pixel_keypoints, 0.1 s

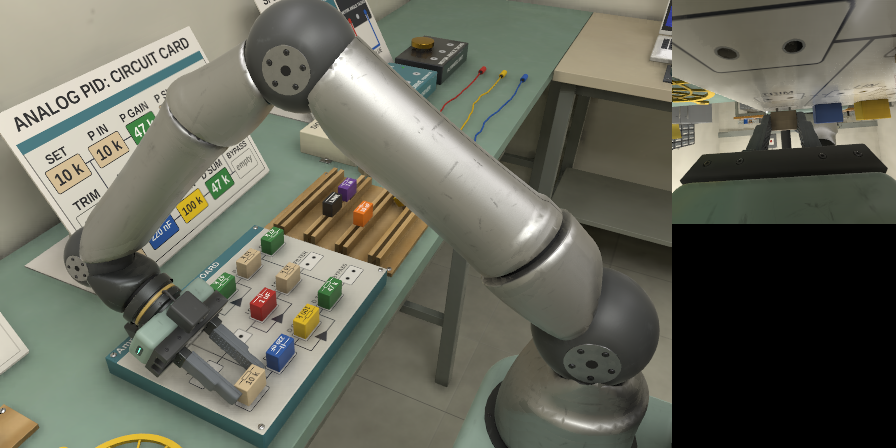R -110 181 723, 76 64 -5, 48 -51 72, 36. Camera 587, 0 -82 -58

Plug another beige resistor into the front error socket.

R329635505400743524410725489
